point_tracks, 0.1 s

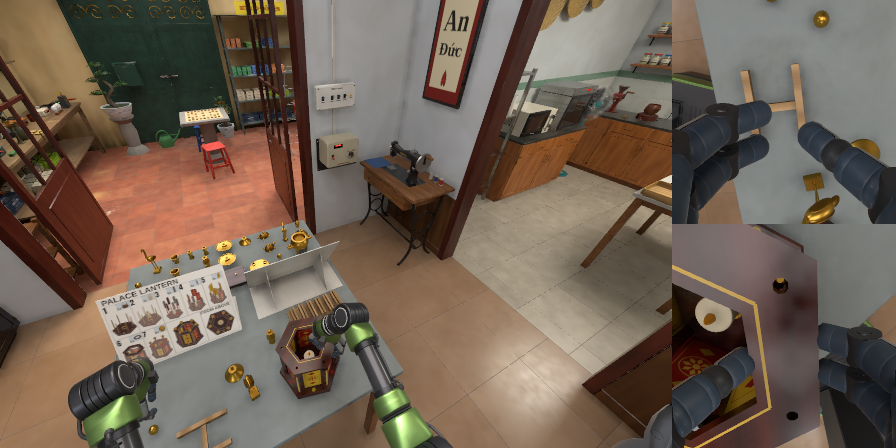R -29 410 859, -1 78 63, 96 19 -22, 34, tips 0 -25 145, 12 25 146, -12 25 146. L -473 457 663, -11 84 53, -25 -54 80, 16, tips 0 17 145, 12 -16 147, -12 -16 147. Base. Head -6 38. Camera 1841, 0 -79 -61
0: (325.8, 328.5, 0.784)
1: (318.6, 345.3, 0.865)
2: (334.1, 350.1, 0.854)
3: (0.000, -0.025, 0.145)
4: (0.012, 0.025, 0.146)
5: (-0.012, 0.025, 0.146)
10: (134.4, 378.5, 0.599)
11: (150.7, 395.5, 0.677)
12: (146.2, 411.1, 0.648)
13: (0.000, 0.017, 0.145)
14: (0.012, -0.016, 0.147)
15: (-0.012, -0.016, 0.147)
base: (0.000, 0.000, 0.000)
head: (-0.110, 0.660)

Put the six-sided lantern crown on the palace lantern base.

0: (326.0, 328.6, 0.786)
1: (320.8, 345.9, 0.866)
2: (332.1, 349.4, 0.857)
3: (0.000, -0.003, 0.137)
4: (0.012, 0.005, 0.139)
5: (-0.012, 0.006, 0.139)
10: (134.4, 378.5, 0.599)
11: (150.7, 395.6, 0.677)
12: (146.1, 411.2, 0.648)
13: (0.000, 0.016, 0.145)
14: (0.012, -0.016, 0.146)
